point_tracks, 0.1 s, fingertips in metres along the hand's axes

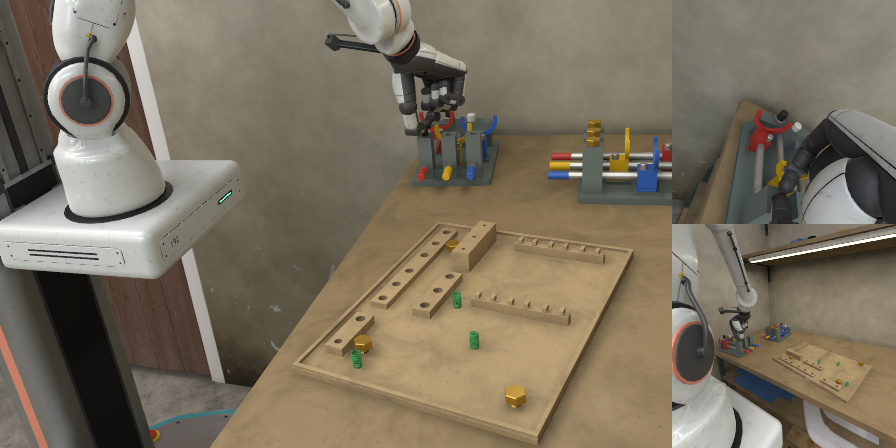R 170 -173 1348, 16 88 45, 59 -45 67, 0, tips 25 51 155, 26 77 156, 9 64 89, -14 60 80, -31 60 72. Base. Camera 541, -13 -90 -42
0: (418.7, 68.7, 1.294)
1: (423.2, 133.0, 1.341)
2: (428.6, 129.1, 1.355)
3 thumb: (0.025, 0.051, 0.155)
4 index: (0.026, 0.077, 0.156)
5 middle: (0.009, 0.064, 0.089)
6 ring: (-0.014, 0.060, 0.080)
7 little: (-0.031, 0.060, 0.072)
base: (0.000, 0.000, 0.000)

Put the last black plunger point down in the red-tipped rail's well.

0: (419.0, 65.6, 1.293)
1: (423.5, 130.1, 1.340)
2: (428.8, 126.2, 1.353)
3 thumb: (0.025, 0.058, 0.152)
4 index: (0.027, 0.071, 0.154)
6 ring: (-0.014, 0.060, 0.079)
